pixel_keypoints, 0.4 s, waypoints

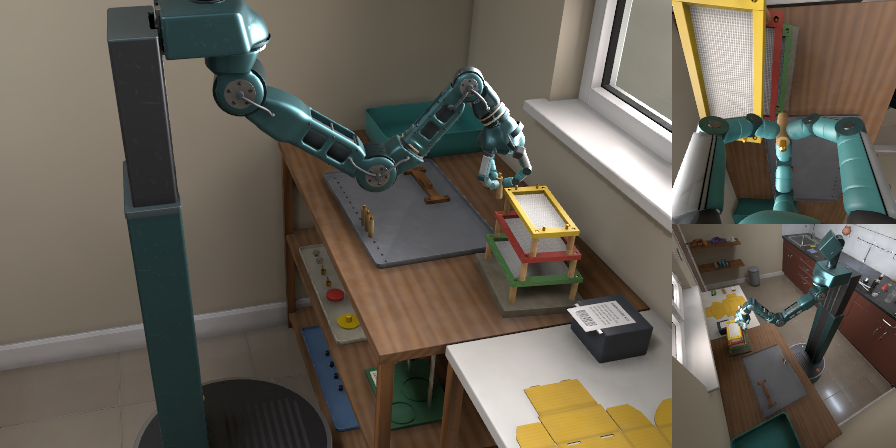R 357 -83 1692, 7 87 50, -95 -9 29, 9, tips 0 -14 136, 11 6 136, -10 6 136. Base. Camera 1056, 0 -85 -52

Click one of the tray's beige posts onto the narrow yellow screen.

R714377450716457451707455451t500503498i494496495m507496495 B500500500
